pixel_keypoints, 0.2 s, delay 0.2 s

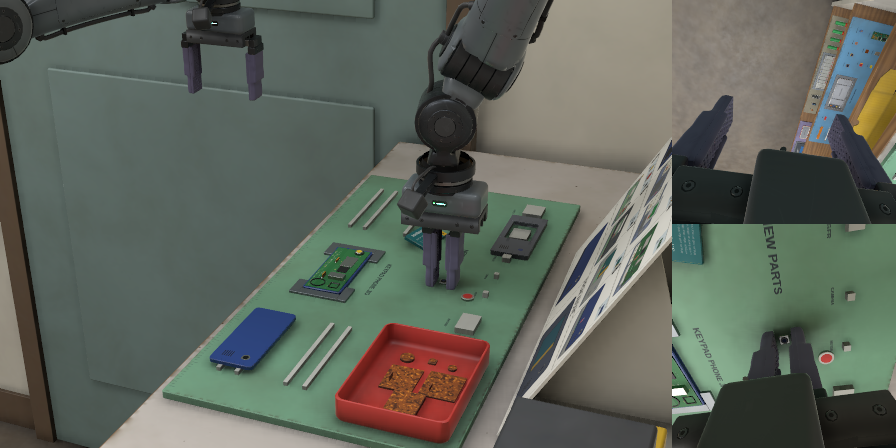R 132 63 1340, 2 90 43, 94 13 -31, 15. L -173 -213 1686, 2 90 43, 93 15 -34, 94. Base. Camera 661, -2 -90 -43

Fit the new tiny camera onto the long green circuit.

R607442500595572499615576501 B500500500
